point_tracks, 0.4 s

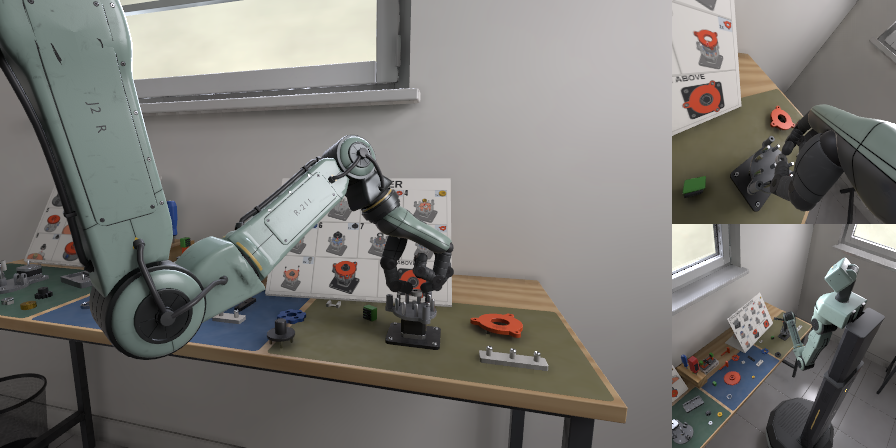R 143 123 678, 2 99 17, 100 -3 6, 5, tips 23 37 129, 25 70 131, 8 54 76, -14 52 67. Base. Camera 1096, -1 -99 -17
0: (419.0, 225.9, 0.657)
1: (410.3, 294.1, 0.677)
2: (424.7, 293.5, 0.679)
3: (0.023, 0.037, 0.129)
4: (0.025, 0.070, 0.131)
5: (0.008, 0.054, 0.076)
6: (-0.014, 0.052, 0.067)
base: (0.000, 0.000, 0.000)

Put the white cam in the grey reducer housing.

0: (419.1, 228.4, 0.659)
1: (411.7, 296.5, 0.678)
2: (423.0, 296.1, 0.679)
3: (0.024, 0.043, 0.127)
4: (0.025, 0.065, 0.129)
5: (0.008, 0.053, 0.077)
